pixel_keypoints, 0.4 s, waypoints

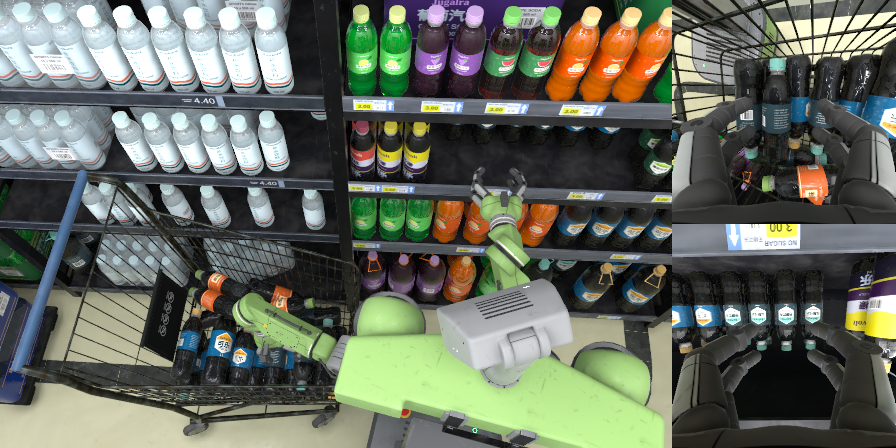R 398 -116 1448, 9 -74 67, -100 -4 9, 59, tips 18 -37 146, 18 38 146, -18 37 146, -18 -37 146. L -155 392 1760, 31 63 71, -94 11 31, 72, tips 19 44 147, 18 -44 147, -18 -43 146, -18 44 146. Base. Camera 2432, -5 -46 -88

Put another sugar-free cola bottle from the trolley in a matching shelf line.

R663481500672430500643429500t500500500i500500500m500500500r500500500 L447637547445666546475664545t500500500i500500500m500500500r500500500 B500500500
